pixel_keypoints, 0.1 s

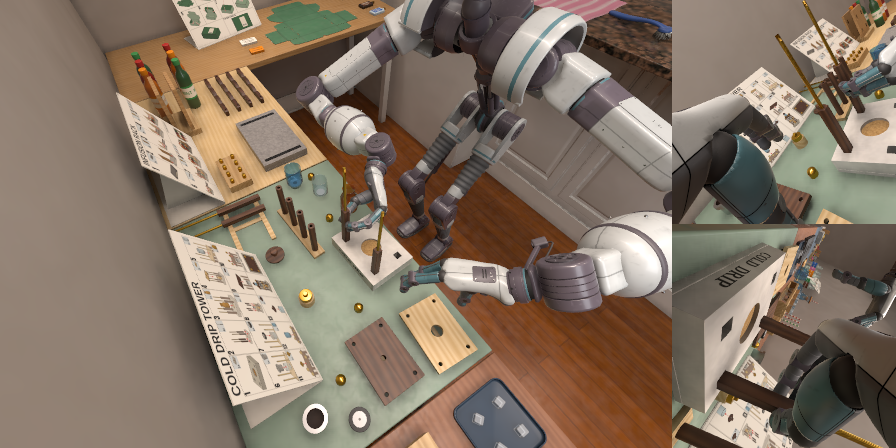R 36 -5 905, -78 61 -14, 59 65 -49, 13, tips 21 39 153, 29 72 154, 6 73 154. L 224 151 718, -30 50 82, 93 34 14, 119, tips 22 14 152, 30 -130 154, 6 -130 154. Base. Camera 861, -4 -58 -82

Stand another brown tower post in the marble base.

R544463514509497511514504518t501517495i500490496m500494498 L631569500i500500500m500500500 B500500500
